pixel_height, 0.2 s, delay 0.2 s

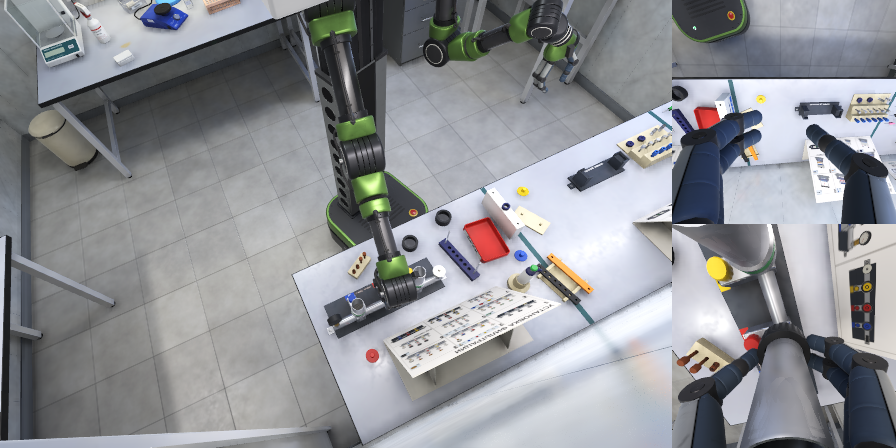R 46 1104 356, -1 100 -2, 23 -1 -97, 48, tips 0 -34 145, 12 32 146, -12 31 146. L 578 832 915, 17 98 -11, 93 -12 35, 48, tips 0 33 145, 12 -32 147, -12 -32 146. Base. Camera 1218, -9 87 48, 99 10 0

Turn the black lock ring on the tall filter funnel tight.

R387292114500622499485t500514497i500492499m500492498 L552081386500500500501t500500500i500500500m500499500 B500500500
